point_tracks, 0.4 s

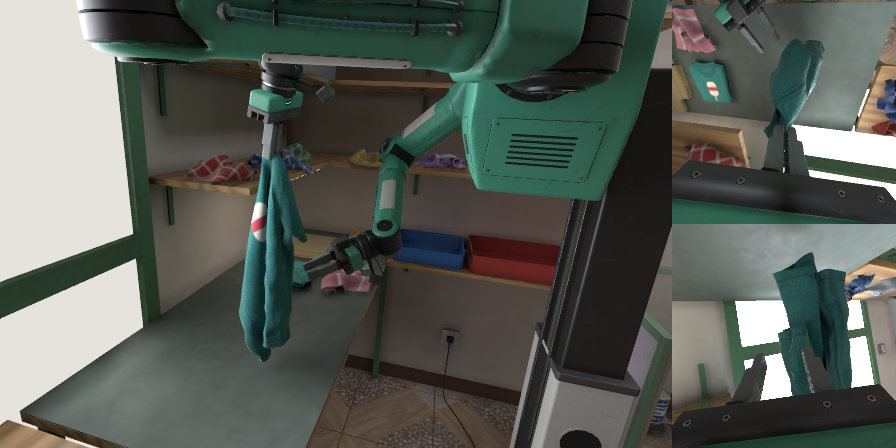R -62 113 906, -91 38 -14, 26 29 -92, 44. L -133 -144 748, -22 84 49, -44 36 -82, 3. Base. Camera 1387, 5 -96 -28
0: (354.1, 250.0, 0.923)
1: (306.9, 264.2, 0.936)
2: (312.1, 274.8, 0.877)
10: (277.6, 90.7, 0.689)
11: (265.4, 152.5, 0.739)
12: (272.1, 150.2, 0.758)
base: (0.000, 0.000, 0.000)

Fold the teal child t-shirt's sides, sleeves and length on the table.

0: (350.8, 257.0, 0.870)
1: (302.9, 266.3, 0.908)
2: (301.3, 277.5, 0.846)
10: (277.6, 90.6, 0.689)
11: (265.0, 152.5, 0.738)
12: (272.5, 149.9, 0.759)
